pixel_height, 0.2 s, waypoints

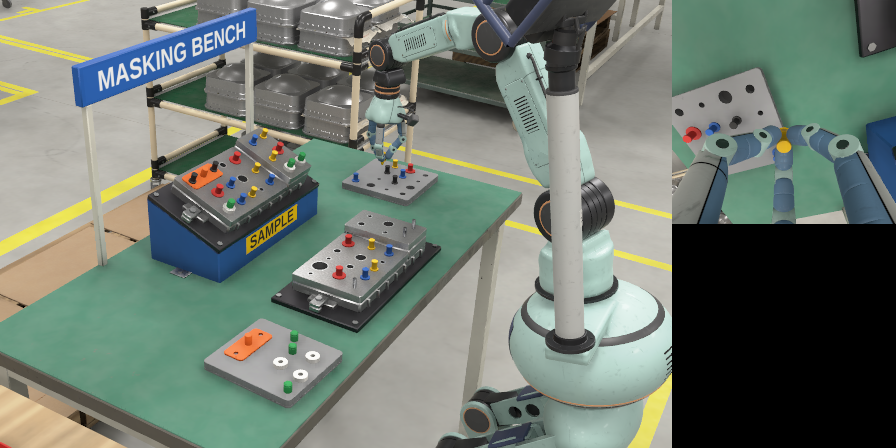R 144 817 1928, 0 100 0, -98 0 -20, 7, tips 0 -12 146, 10 6 146, -10 6 146. Base. Camera 949, 2 46 89, 100 -4 0

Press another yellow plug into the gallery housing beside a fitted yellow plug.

R383161133499493500493t500508496i490494494m511494494 B500500500
